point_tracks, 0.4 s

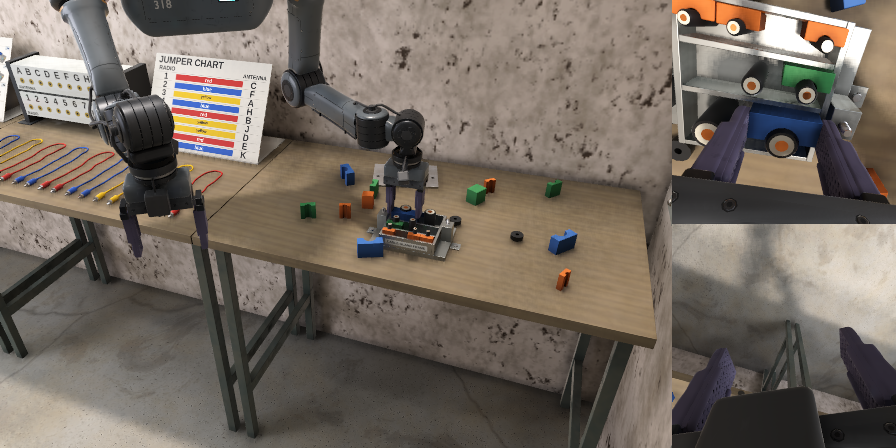R -268 30 911, 3 84 55, -98 12 -14, 94. L 165 -36 1346, 3 84 55, -93 -18 32, 58. Base. Camera 775, -3 -84 -55
0: (155.3, 176.6, 0.846)
1: (205.7, 237.2, 0.919)
2: (133.9, 246.3, 0.903)
10: (405.6, 163.4, 1.281)
11: (388.1, 205.3, 1.359)
12: (419.5, 210.8, 1.334)
base: (0.000, 0.000, 0.000)

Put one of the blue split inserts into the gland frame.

0: (155.3, 176.6, 0.845)
1: (205.6, 237.2, 0.919)
2: (133.9, 246.3, 0.903)
10: (405.8, 164.2, 1.281)
11: (384.8, 205.4, 1.362)
12: (422.5, 212.3, 1.332)
